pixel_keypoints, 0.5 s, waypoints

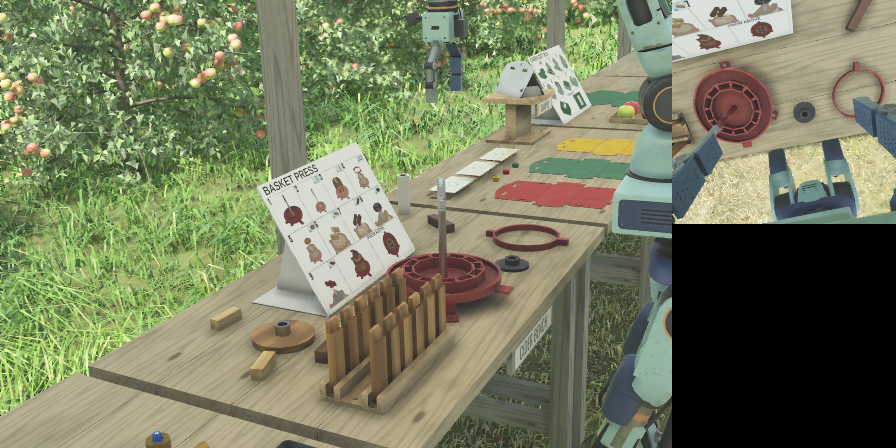R 238 -280 1834, 6 95 31, 46 -30 84, 138. Base. Camera 1509, -6 -95 -31

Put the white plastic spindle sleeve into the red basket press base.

R606226499594318500619300500 B513444481
